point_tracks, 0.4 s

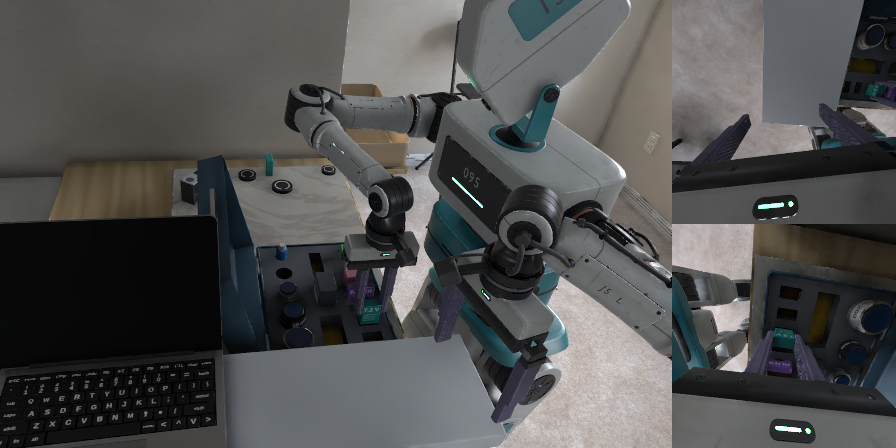R 68 159 1103, -9 79 60, -98 5 -22, 37. L 184 199 764, -10 79 61, -40 -59 70, 128. Base. Camera 1749, 10 -79 -61
0: (378.2, 258.0, 1.031)
1: (383.5, 302.8, 1.110)
2: (355.5, 305.2, 1.097)
10: (494.3, 308.0, 0.692)
11: (441.2, 330.2, 0.816)
12: (503.8, 414.5, 0.712)
base: (0.000, 0.000, 0.000)

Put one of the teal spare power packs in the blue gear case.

0: (377.3, 262.2, 1.037)
1: (380.2, 306.7, 1.115)
2: (357.3, 308.7, 1.105)
10: (494.2, 307.9, 0.692)
11: (441.2, 330.1, 0.816)
12: (503.8, 414.4, 0.713)
